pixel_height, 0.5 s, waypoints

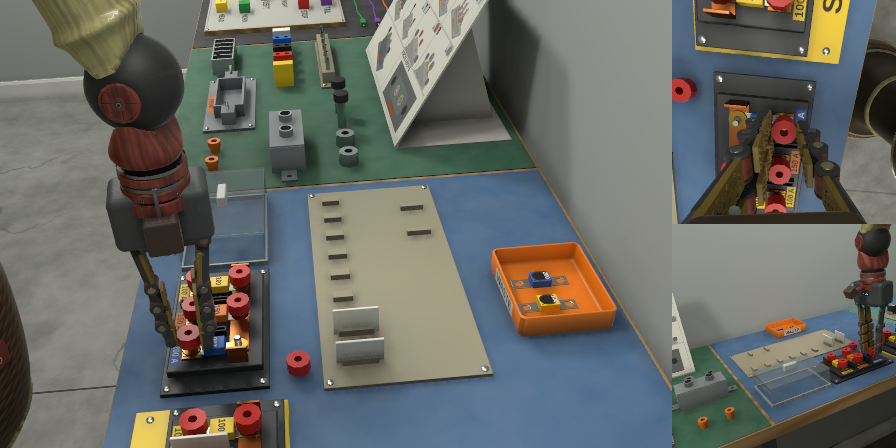R -181 526 572, 0 100 0, -98 0 -22, 23. Camera 583, -2 57 82, 100 4 0

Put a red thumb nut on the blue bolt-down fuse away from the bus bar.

R186325057500637499496
